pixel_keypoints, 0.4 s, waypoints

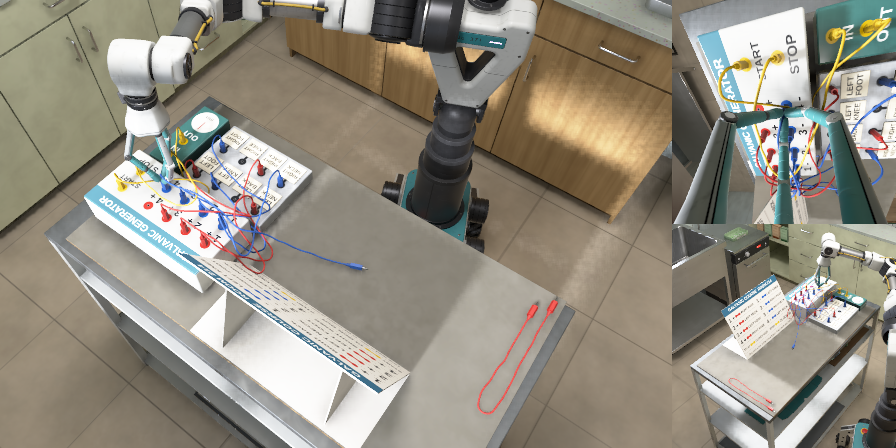R -379 -103 1276, -4 65 76, 97 -16 19, 3, tips 0 -8 199, 6 3 199, -7 4 199. Base. Camera 1157, 1 -55 -84

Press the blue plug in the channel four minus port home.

R318375513325437513333435512t500507498i491495497m509495497 B500500500
